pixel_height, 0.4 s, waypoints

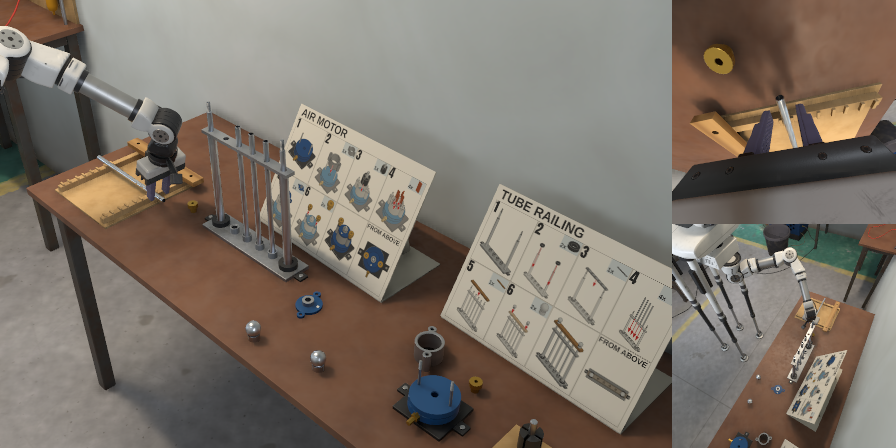R -445 1077 1649, -24 94 23, -70 0 -71, 33. Base. Camera 1117, 0 58 81, 100 0 0

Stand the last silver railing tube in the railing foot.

R158196025 B500500500
